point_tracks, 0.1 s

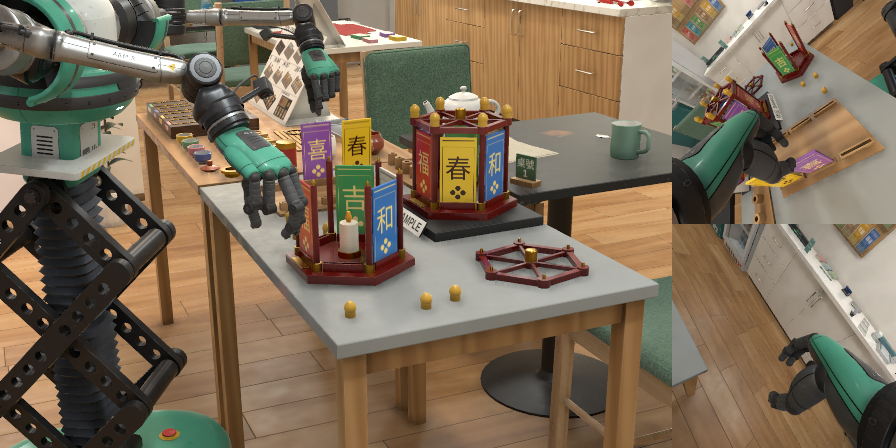R -87 -1 1310, 4 95 30, 77 16 -62, 50, tips 15 14 124, 24 79 125, 6 80 125, -10 40 66, -22 39 59. L -47 -269 2205, 3 95 30, -35 -27 90, 9, tips 15 -29 124, 15 -64 125, 6 -43 74, -10 -40 66, -21 -39 59. Base. Camera 1398, -3 -95 -32
0: (266.4, 137.1, 1.273)
1: (254.1, 218.1, 1.332)
2: (290.8, 226.3, 1.288)
3: (0.015, 0.014, 0.124)
4: (0.024, 0.079, 0.125)
5: (0.006, 0.080, 0.125)
6: (-0.010, 0.040, 0.066)
7: (-0.022, 0.039, 0.059)
10: (312.9, 55.5, 2.169)
11: (312.9, 106.3, 2.218)
12: (317.1, 108.3, 2.192)
13: (0.015, -0.029, 0.124)
14: (0.015, -0.064, 0.125)
15: (0.006, -0.043, 0.074)
16: (-0.010, -0.040, 0.066)
17: (-0.021, -0.039, 0.059)
base: (0.000, 0.000, 0.000)

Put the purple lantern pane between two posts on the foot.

0: (266.4, 137.4, 1.273)
1: (253.9, 218.3, 1.331)
2: (291.0, 226.6, 1.287)
3: (0.015, 0.013, 0.124)
7: (-0.021, 0.039, 0.059)
10: (313.3, 58.0, 2.171)
11: (313.1, 108.7, 2.221)
12: (317.1, 110.8, 2.195)
15: (0.006, -0.044, 0.074)
